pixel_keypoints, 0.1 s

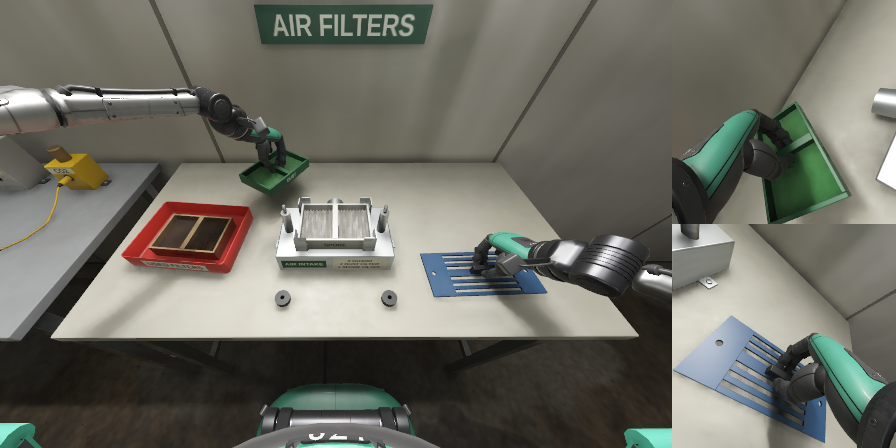R 335 100 508, 0 65 76, -2 -76 65, 8, tips 15 36 124, 24 58 125, 6 58 124, -9 40 60, -21 39 54. L -166 -156 613, 0 65 76, -51 65 -56, 8, tips 15 -37 123, 24 -59 125, 6 -60 124, -10 -41 57, -22 -41 52. Base. Head 0 41. Camera 1274, 0 -65 -76

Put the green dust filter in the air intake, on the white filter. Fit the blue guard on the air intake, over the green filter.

R678516499647570504644558494t501512496i499494498m500494498r499500498l500500499 L438336385445411406451407398t501490497i499505498m500505498r500500500l500500500 B500500500
